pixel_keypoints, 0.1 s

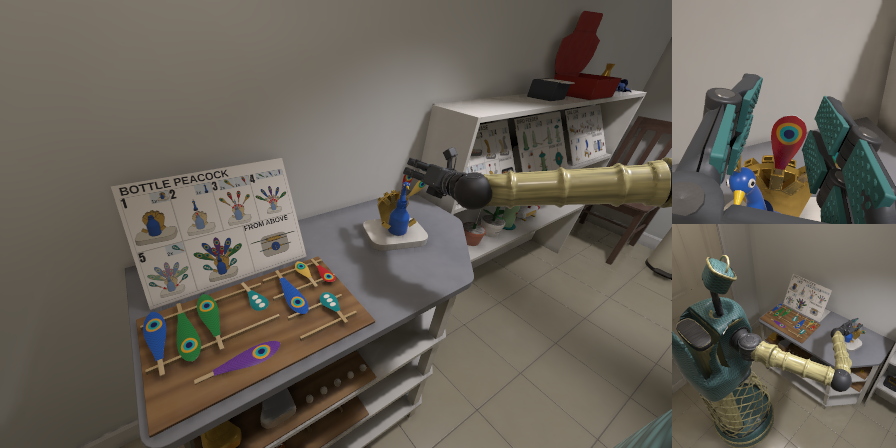R 246 -162 929, -34 -37 86, 87 23 44, 45. Base. Camera 1376, 4 -84 -54

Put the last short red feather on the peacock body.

R606421459570410468585412461 B500500500
